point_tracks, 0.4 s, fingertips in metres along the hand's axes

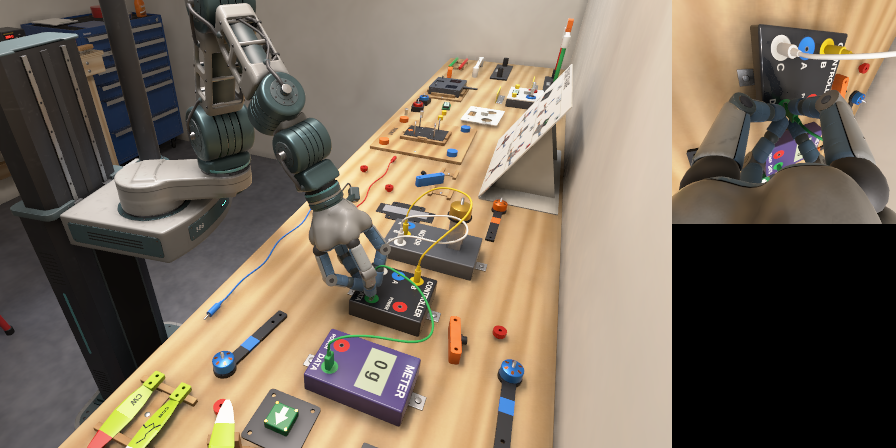R 49 105 764, 39 87 29, 32 17 -93, 12, tips 0 -11 151, 21 0 156, 0 20 156, -5 0 148. Base. Camera 570, 1 -84 -55
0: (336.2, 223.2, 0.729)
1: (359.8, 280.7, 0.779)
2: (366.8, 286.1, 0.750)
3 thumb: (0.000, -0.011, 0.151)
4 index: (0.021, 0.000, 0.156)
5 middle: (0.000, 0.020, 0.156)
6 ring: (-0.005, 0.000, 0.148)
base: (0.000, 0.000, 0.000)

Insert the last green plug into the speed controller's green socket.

0: (340.0, 222.3, 0.724)
1: (357.8, 279.7, 0.781)
2: (366.0, 286.9, 0.748)
3 thumb: (0.000, -0.023, 0.157)
4 index: (0.019, 0.000, 0.155)
5 middle: (0.000, 0.018, 0.155)
6 ring: (-0.021, 0.000, 0.156)
